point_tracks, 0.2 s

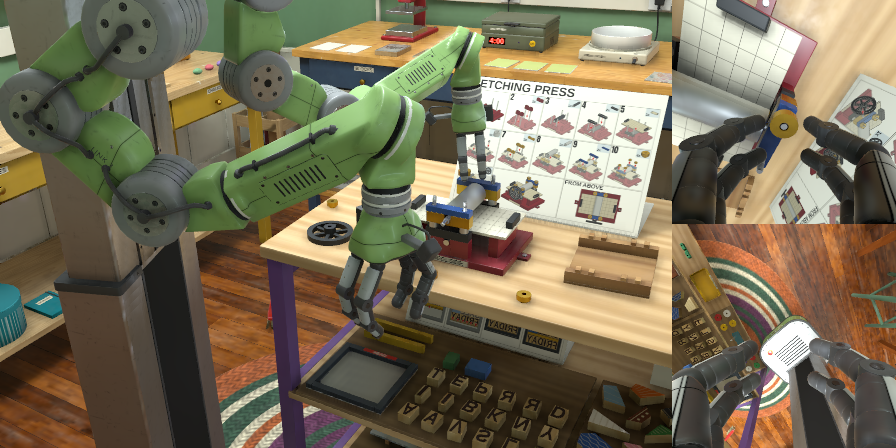R 67 115 953, 4 90 43, -81 28 -52, 48, tips 18 -32 146, 18 32 147, -18 32 146, -18 -32 147. L 288 -115 1548, 15 90 41, 14 -43 89, 35, tips 18 26 147, 18 -26 146, -18 -25 146, -18 25 147. Base. Camera 715, -4 -90 -43
0: (385.7, 228.2, 0.901)
1: (406.4, 302.7, 0.970)
2: (366.2, 320.8, 0.935)
3: (0.018, -0.032, 0.146)
4: (0.018, 0.032, 0.147)
5: (-0.018, 0.032, 0.146)
6: (-0.018, -0.032, 0.147)
10: (467.4, 113.5, 1.498)
11: (471.6, 163.4, 1.572)
12: (472.3, 173.2, 1.523)
13: (0.018, 0.026, 0.147)
14: (0.018, -0.026, 0.146)
15: (-0.018, -0.025, 0.146)
16: (-0.018, 0.025, 0.147)
base: (0.000, 0.000, 0.000)

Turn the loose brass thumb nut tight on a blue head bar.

0: (385.5, 228.2, 0.901)
1: (406.4, 302.7, 0.970)
2: (365.9, 320.9, 0.935)
10: (467.0, 113.6, 1.499)
11: (464.1, 162.8, 1.579)
12: (477.6, 171.5, 1.532)
16: (-0.018, 0.025, 0.146)
